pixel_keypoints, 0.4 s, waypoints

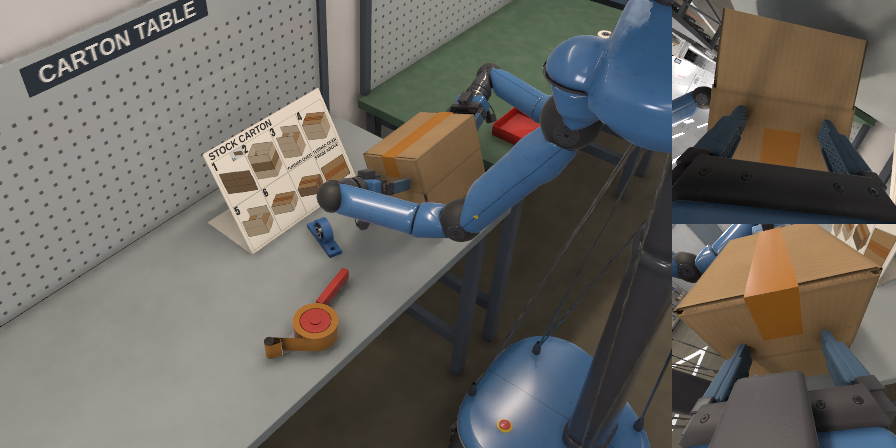R 342 -265 2019, -51 79 -34, -69 -14 71, 90. L 145 -110 1855, 69 -19 70, -72 -14 68, 90. Base. Camera 1348, -2 -73 -68

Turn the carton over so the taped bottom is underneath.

R636327506629353493604372500 L524458508544441503567426499 B500500500
